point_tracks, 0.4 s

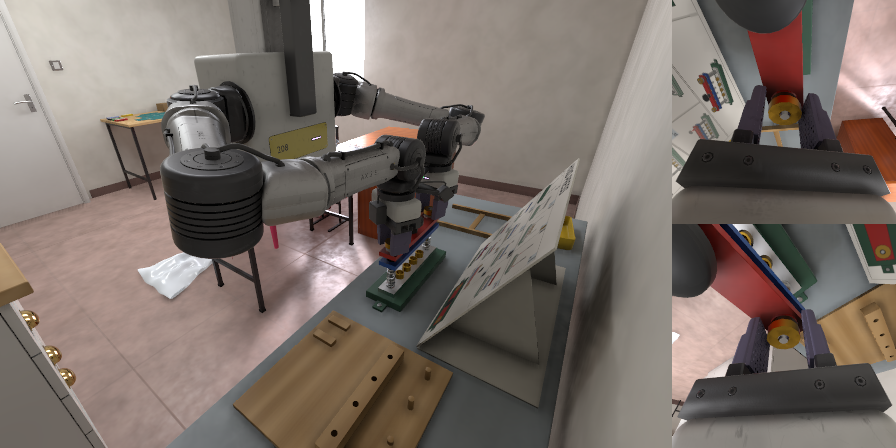R 114 37 639, 4 88 47, 38 42 -82, 37. L 227 -34 765, 4 88 46, -57 -36 74, 38. Base. Camera 472, -4 -88 -47
0: (395.2, 185.2, 0.582)
1: (384.8, 235.0, 0.662)
2: (399.9, 248.4, 0.615)
10: (434.9, 159.8, 0.709)
11: (420.4, 204.9, 0.786)
12: (439.3, 212.8, 0.744)
base: (0.000, 0.000, 0.000)

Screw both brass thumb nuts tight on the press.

0: (395.1, 185.1, 0.583)
1: (389.5, 239.1, 0.647)
2: (394.8, 243.8, 0.631)
10: (435.1, 159.7, 0.710)
11: (426.5, 207.3, 0.773)
12: (433.1, 210.0, 0.758)
